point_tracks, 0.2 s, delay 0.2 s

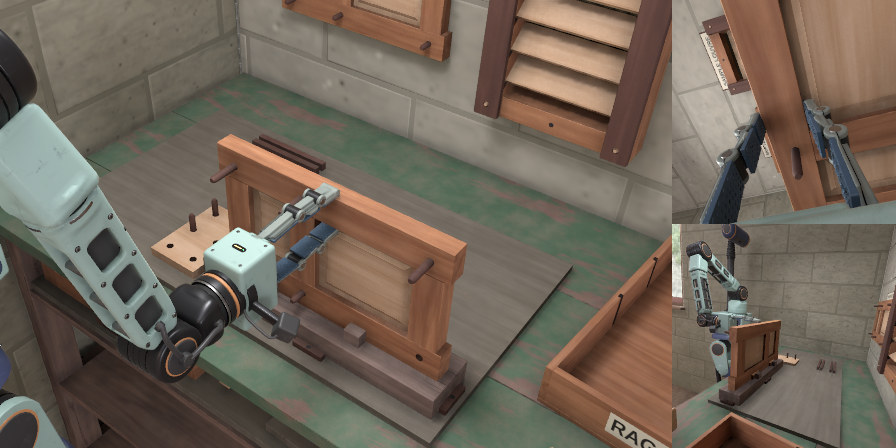R -18 -11 1012, 60 -49 63, -1 78 62, 49. Base. Camera 878, 2 -78 -62
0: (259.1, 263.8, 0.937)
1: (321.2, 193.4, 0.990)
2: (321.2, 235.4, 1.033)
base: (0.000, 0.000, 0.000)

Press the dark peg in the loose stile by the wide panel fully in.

0: (259.1, 262.9, 0.936)
1: (321.3, 188.2, 0.985)
2: (321.2, 238.4, 1.036)
